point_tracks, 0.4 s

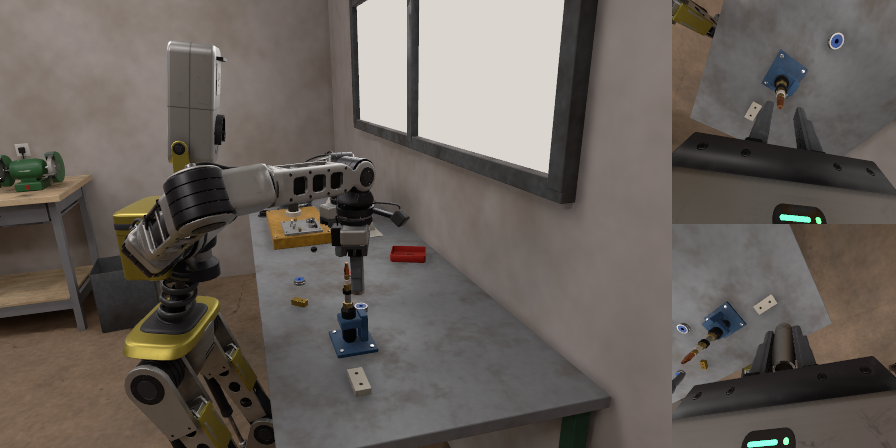R 42 110 885, 5 95 30, -11 30 -95, 24. L 24 63 1131, 5 95 30, 84 -20 50, 30. Base. Camera 662, -5 -95 -30
0: (354.6, 220.7, 0.849)
1: (357.4, 275.5, 0.906)
2: (355.8, 285.2, 0.864)
10: (342.7, 201.5, 1.095)
11: (353.3, 246.4, 1.144)
12: (336.5, 251.1, 1.119)
base: (0.000, 0.000, 0.000)

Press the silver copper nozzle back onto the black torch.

0: (352.9, 217.6, 0.875)
1: (355.3, 273.4, 0.920)
2: (354.6, 277.6, 0.901)
10: (343.5, 186.2, 1.170)
11: (351.7, 228.4, 1.223)
12: (338.9, 233.3, 1.189)
